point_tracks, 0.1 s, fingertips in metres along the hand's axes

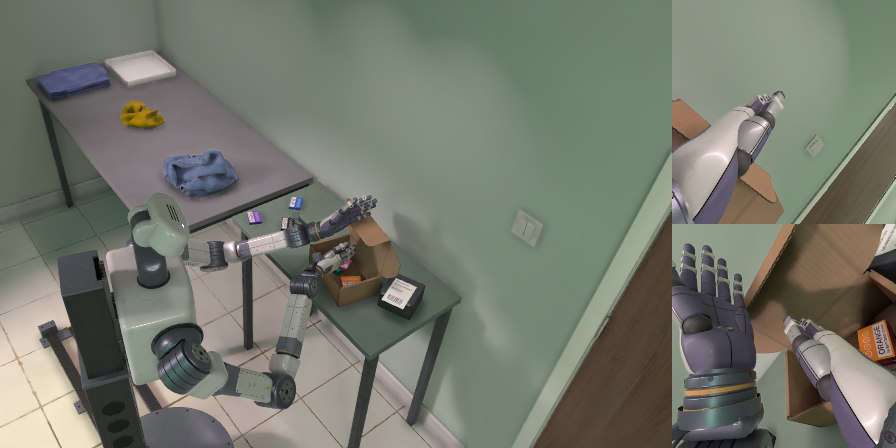R -38 63 1948, -22 -64 74, 93 8 35, 29, tips 55 104 74, 27 143 97, 4 153 102, -18 145 97, -39 121 88. L 80 3 1820, 80 27 -54, -51 77 -37, 28, tips 55 -104 74, 27 -143 97, 4 -150 106, -18 -145 98, -40 -123 85. Base. Camera 2242, 9 -76 -64
0: (331.5, 266.8, 1.860)
1: (316.7, 241.2, 1.940)
2: (330.6, 242.3, 1.957)
3 thumb: (0.055, 0.104, 0.074)
4 index: (0.027, 0.143, 0.097)
5 middle: (0.004, 0.153, 0.102)
6 ring: (-0.018, 0.145, 0.097)
7 little: (-0.039, 0.121, 0.088)
10: (330.1, 213.8, 1.885)
11: (356.7, 229.9, 1.811)
12: (364.4, 218.0, 1.829)
13 thumb: (0.055, -0.104, 0.074)
14 index: (0.027, -0.143, 0.097)
15 middle: (0.004, -0.150, 0.106)
16 ring: (-0.018, -0.145, 0.098)
17 little: (-0.040, -0.123, 0.085)
base: (0.000, 0.000, 0.000)

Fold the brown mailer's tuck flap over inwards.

0: (331.7, 268.5, 1.865)
1: (317.0, 242.4, 1.943)
2: (331.0, 243.6, 1.961)
5 middle: (0.005, 0.153, 0.102)
6 ring: (-0.017, 0.145, 0.097)
7 little: (-0.040, 0.122, 0.086)
10: (331.4, 215.3, 1.892)
11: (357.9, 231.3, 1.817)
12: (365.6, 219.4, 1.835)
14 index: (0.027, -0.143, 0.096)
15 middle: (0.004, -0.153, 0.102)
17 little: (-0.040, -0.122, 0.086)
